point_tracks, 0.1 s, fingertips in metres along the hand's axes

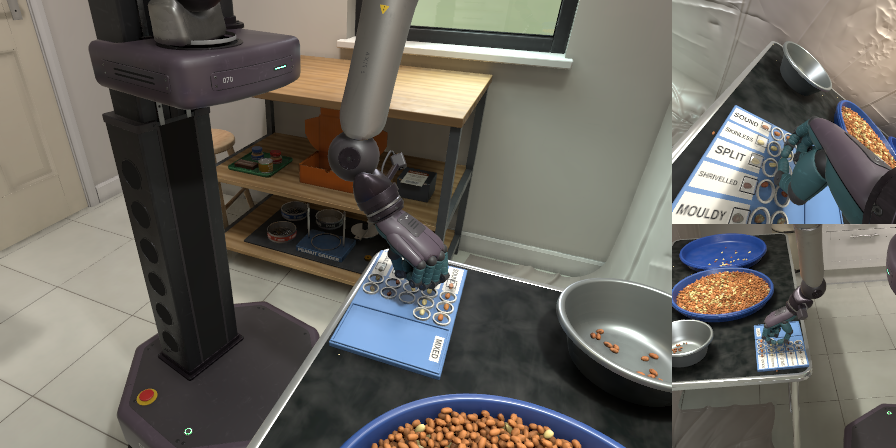R 132 102 733, 1 87 49, 84 26 -47, 0, tips 18 38 106, 19 52 108, 7 44 69, -10 41 61, -21 40 55. Base. Camera 486, 1 -86 -51
0: (422.9, 221.1, 0.674)
1: (410.7, 283.8, 0.738)
2: (422.2, 287.8, 0.729)
3 thumb: (0.018, 0.038, 0.106)
4 index: (0.019, 0.052, 0.108)
5 middle: (0.007, 0.044, 0.069)
6 ring: (-0.010, 0.041, 0.061)
7 little: (-0.021, 0.040, 0.055)
base: (0.000, 0.000, 0.000)

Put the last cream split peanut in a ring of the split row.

0: (413.5, 233.1, 0.665)
1: (401.6, 295.4, 0.729)
2: (413.7, 298.7, 0.722)
3 thumb: (0.018, 0.041, 0.106)
4 index: (0.020, 0.050, 0.107)
5 middle: (0.007, 0.043, 0.069)
